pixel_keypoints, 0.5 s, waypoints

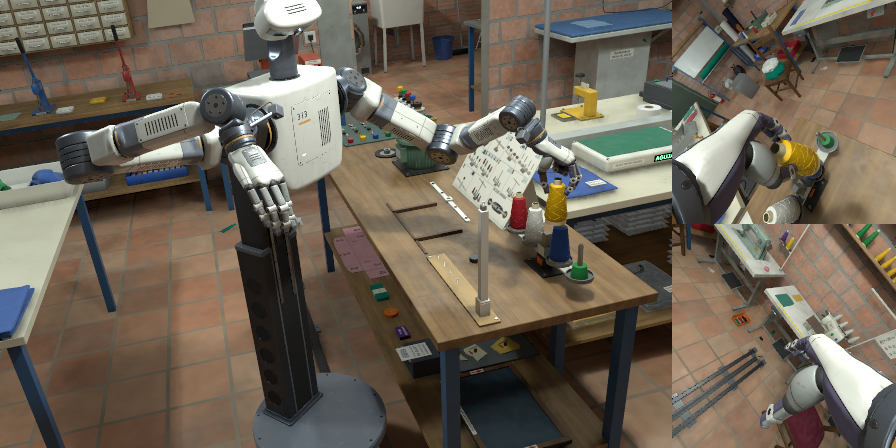R -120 -15 1199, 9 90 43, 59 30 -75, 96, tips 15 -12 123, 21 106 124, 4 106 125, -13 107 122, -28 104 102. L 569 -90 1620, 10 90 43, -95 -4 31, 32, tips 14 -23 124, 24 -70 125, 6 -71 125, -10 -43 56, -22 -42 51. Base. Camera 976, -10 -89 -44

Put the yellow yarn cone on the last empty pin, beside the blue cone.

R428398500422474500453500500t500500500 L748404471737472470753472473t503473492i498513497m500512496r500501500l501500500 B500500500
